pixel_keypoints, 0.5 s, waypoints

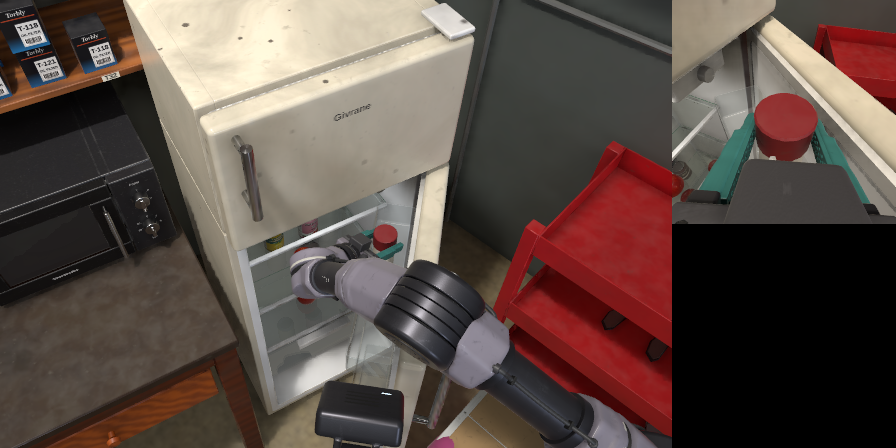R 110 34 1286, 61 -24 75, 73 53 -43, 51. Camera 1306, 0 -62 -78

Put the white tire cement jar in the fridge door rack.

R517563528538528524559550528
